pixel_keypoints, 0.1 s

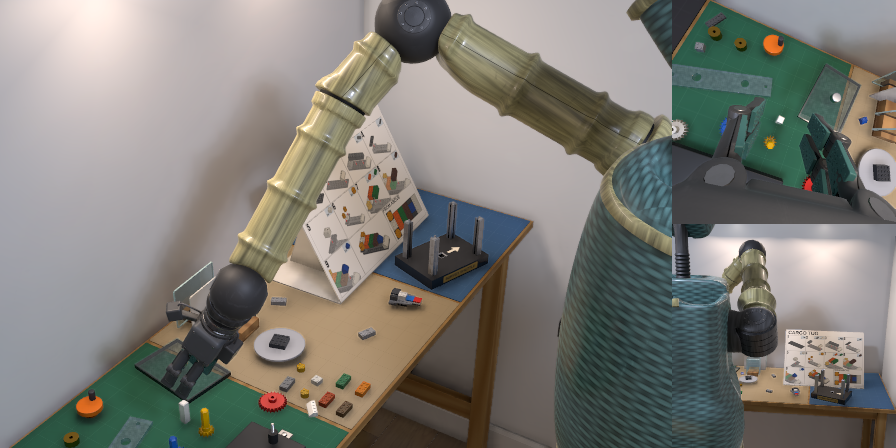R -248 249 1516, -43 63 64, 45 -47 76, 57. Base. Camera 1116, 0 -86 -52

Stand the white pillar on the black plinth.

R371672514337744519355717507 B500500500
